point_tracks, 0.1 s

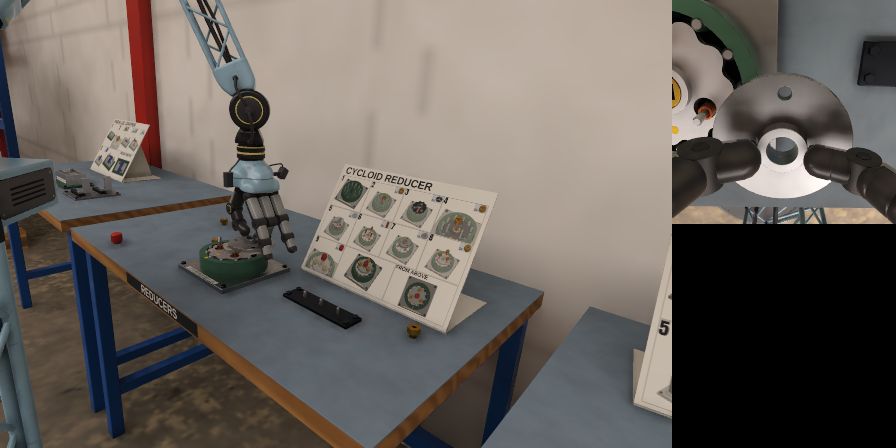R -191 28 942, -5 96 28, 71 23 -66, 27, tips 0 -27 159, 30 105 173, 0 23 161, -30 98 175. Camera 432, 5 -96 -29
0: (250.4, 183.3, 0.908)
1: (244.9, 233.0, 0.958)
2: (257.0, 238.2, 0.926)
3: (0.000, -0.027, 0.159)
4: (0.030, 0.105, 0.173)
5: (0.000, 0.023, 0.161)
6: (-0.030, 0.098, 0.175)

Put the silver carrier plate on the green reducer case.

0: (240.5, 174.8, 0.949)
1: (237.3, 223.4, 0.994)
2: (245.2, 226.7, 0.973)
3: (0.000, -0.009, 0.148)
4: (0.030, 0.108, 0.170)
5: (0.000, -0.005, 0.143)
